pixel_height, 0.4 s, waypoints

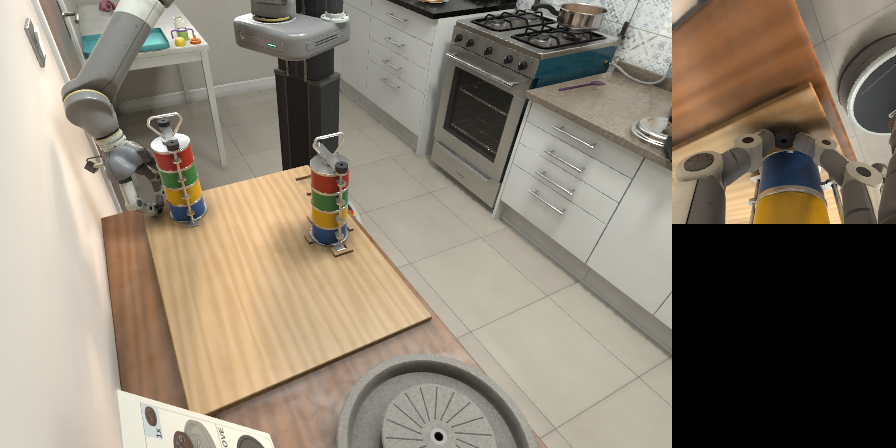R -452 659 853, 28 96 -3, 9 0 100, 19, tips 0 -22 175, 30 113 166, 0 20 177, -30 111 169. Base. Camera 701, 1 64 77, 100 -1 0

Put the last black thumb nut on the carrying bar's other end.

R150194072500500500486t500512496i500487508m500481493r500498501 B500500500
